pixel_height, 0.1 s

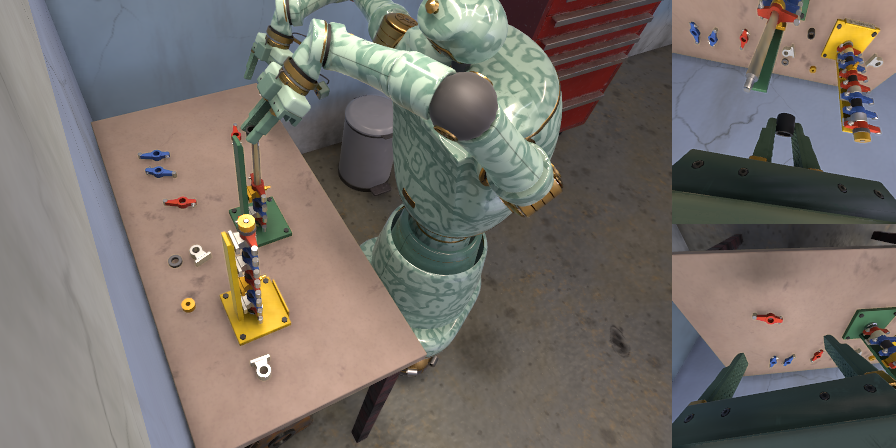R -127 840 1075, -34 90 -27, 62 0 -78, 106. L -104 652 700, -61 74 -27, 41 0 -91, 22. Base. Camera 1018, 7 80 60, 100 -8 0

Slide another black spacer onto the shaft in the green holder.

R260085177500500500500 L249115365500496501478 B500500500
